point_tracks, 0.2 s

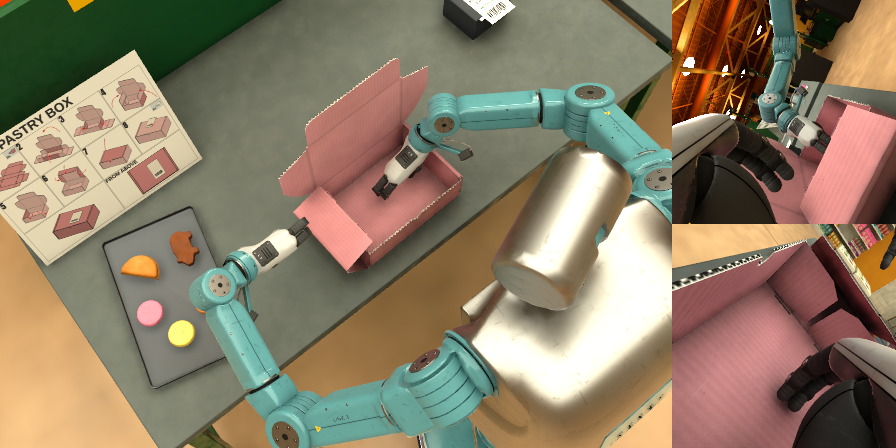R 138 -89 1684, -4 30 95, -78 59 -22, 60, tips 14 9 124, 20 84 125, 5 83 125. L -90 30 1492, 20 -20 96, -77 58 28, 48, tips 15 -16 124, 21 -79 125, 4 -79 125. Base. Camera 1527, -6 -40 -91
0: (403.4, 162.7, 1.570)
1: (410.3, 172.8, 1.693)
2: (383.0, 193.4, 1.675)
3: (0.014, 0.009, 0.124)
4: (0.020, 0.084, 0.125)
5: (0.005, 0.083, 0.125)
10: (272.7, 252.4, 1.377)
11: (277.0, 247.7, 1.502)
12: (302.7, 228.1, 1.482)
13: (0.015, -0.016, 0.124)
14: (0.021, -0.079, 0.125)
15: (0.004, -0.079, 0.125)
base: (0.000, 0.000, 0.000)

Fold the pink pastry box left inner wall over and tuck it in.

0: (404.3, 165.5, 1.582)
1: (411.4, 175.6, 1.705)
2: (385.2, 195.7, 1.688)
3: (0.015, 0.010, 0.124)
4: (0.021, 0.083, 0.125)
10: (255.8, 268.2, 1.394)
11: (267.4, 257.9, 1.518)
12: (291.9, 239.1, 1.490)
13: (0.015, -0.015, 0.124)
15: (0.004, -0.079, 0.126)
